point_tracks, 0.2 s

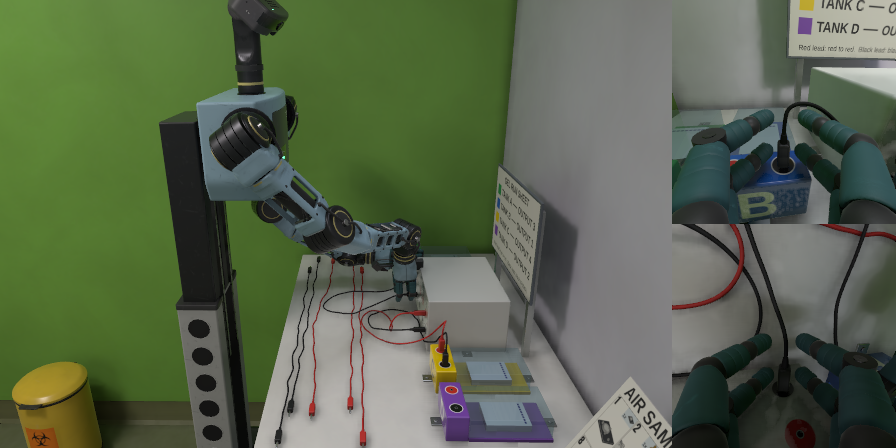R 198 201 1517, 6 80 60, -5 -60 80, 21, tips 19 -19 131, 19 18 131, -19 19 131, -19 -18 131. L 256 109 1615, 98 8 -16, -18 33 -93, 21, tips 19 20 131, 19 -17 131, -19 -18 131, -19 18 131. Base. Camera 763, -2 -94 -34
0: (403.3, 260.9, 1.445)
1: (403.7, 296.8, 1.500)
2: (401.7, 287.0, 1.533)
3: (0.019, -0.019, 0.131)
4: (0.019, 0.018, 0.131)
5: (-0.019, 0.019, 0.131)
6: (-0.019, -0.018, 0.131)
10: (378.9, 254.8, 1.634)
11: (417.2, 260.7, 1.596)
12: (417.6, 255.6, 1.634)
13: (0.019, 0.020, 0.131)
14: (0.019, -0.017, 0.131)
15: (-0.019, -0.018, 0.131)
16: (-0.019, 0.018, 0.131)
base: (0.000, 0.000, 0.000)

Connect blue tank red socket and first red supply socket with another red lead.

0: (403.4, 260.4, 1.445)
1: (403.8, 296.3, 1.500)
2: (401.7, 286.5, 1.533)
3: (0.019, -0.019, 0.130)
5: (-0.019, 0.018, 0.131)
10: (378.3, 254.7, 1.634)
11: (416.5, 260.6, 1.596)
12: (417.0, 255.6, 1.633)
13: (0.019, 0.018, 0.131)
14: (0.019, -0.018, 0.131)
